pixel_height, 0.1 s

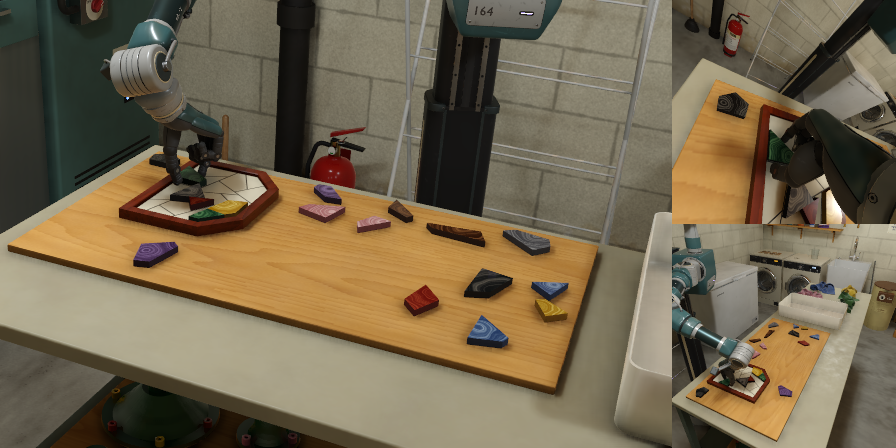R -197 616 1453, 0 100 1, 67 -1 75, 22, tips 15 21 124, 15 73 126, 6 43 74, -10 41 65, -22 40 58. Base. Camera 656, 3 43 90, 100 -7 0

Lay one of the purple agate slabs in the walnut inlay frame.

R189168046t500500500i500500500m500500501r500499501l500499501
